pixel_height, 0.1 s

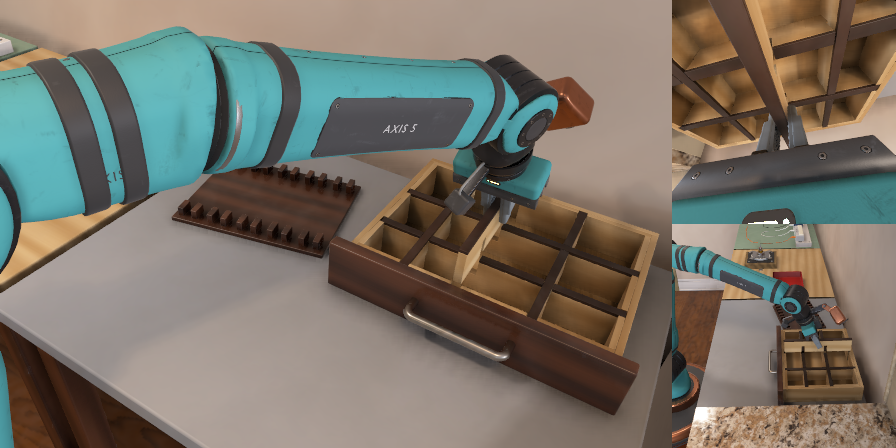R 244 483 659, 22 90 36, -85 0 53, 12. Camera 588, 2 62 79, 100 -4 0

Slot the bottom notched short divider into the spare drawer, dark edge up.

R496213100500500500488
